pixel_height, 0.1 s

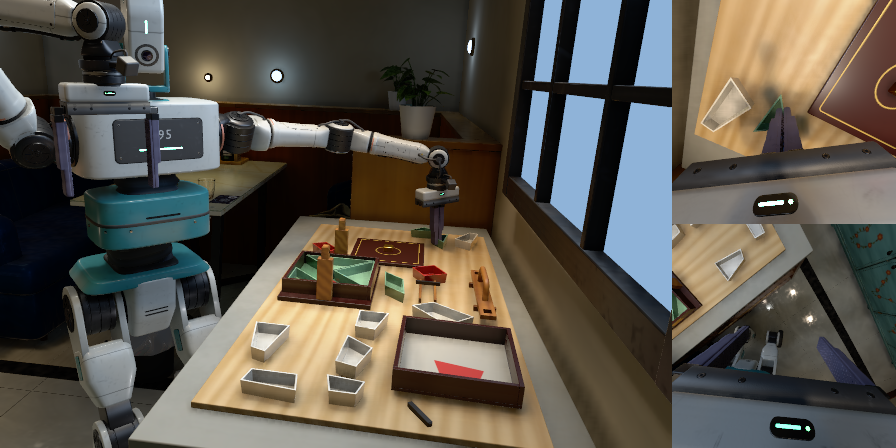R -373 196 885, 0 100 0, -78 0 -62, 128. L 328 486 1561, 7 100 3, -90 8 -42, 2. Base. Camera 519, 1 27 96, 100 -4 0

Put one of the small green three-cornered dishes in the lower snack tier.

R112183323 L435238036500500500498 B500500500
